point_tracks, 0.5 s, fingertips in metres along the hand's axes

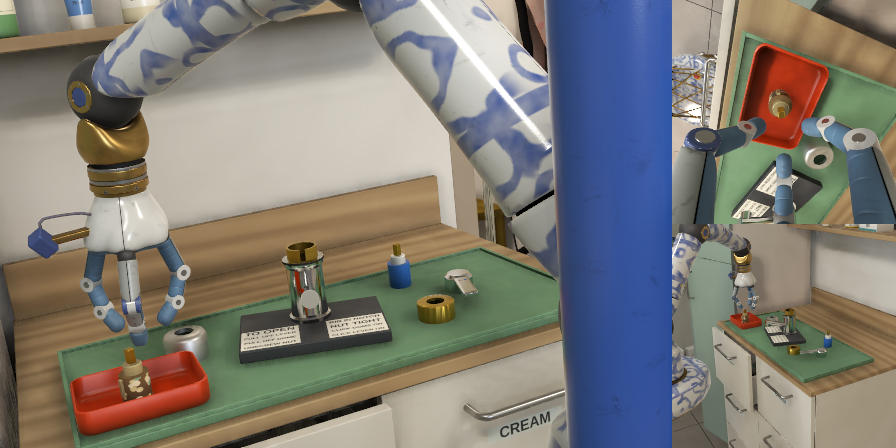R -214 107 879, 6 95 30, -19 -28 94, 42, tips 0 -30 147, 25 15 146, -25 15 146. Base. Camera 1278, -12 -96 -25
0: (123.4, 215.6, 0.843)
1: (137.8, 332.1, 0.850)
2: (140.2, 309.4, 0.909)
3 thumb: (0.000, -0.030, 0.147)
4 index: (0.025, 0.015, 0.146)
5 middle: (-0.025, 0.015, 0.146)
base: (0.000, 0.000, 0.000)

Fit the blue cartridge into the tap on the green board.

0: (210.6, 140.9, 0.874)
1: (194.7, 249.1, 0.902)
2: (219.0, 226.0, 0.956)
4 index: (0.025, 0.015, 0.147)
5 middle: (-0.025, 0.014, 0.146)
